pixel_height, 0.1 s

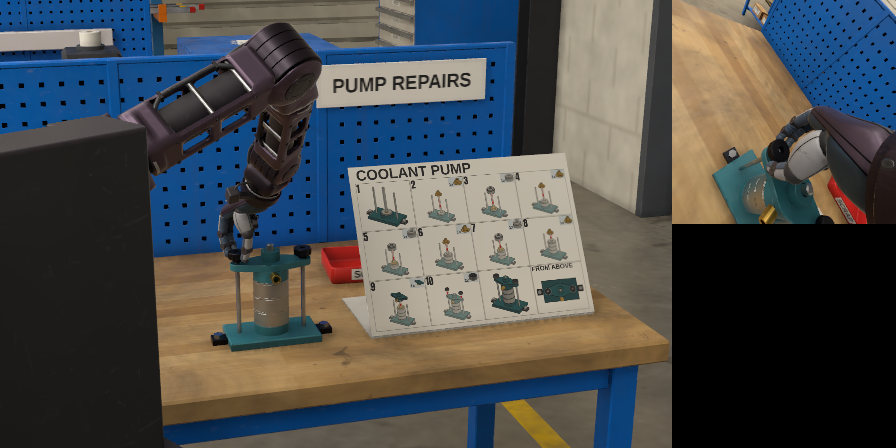R -165 554 1629, 0 100 0, -62 0 78, 28, tips 14 19 104, 20 60 106, 5 59 105, -8 34 49, -18 33 44. Base. Camera 712, 0 30 96, 100 0 0

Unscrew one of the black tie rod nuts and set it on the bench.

R237251159500559500504t500497500i500501500m500500500r500500500l500500500 B500500500
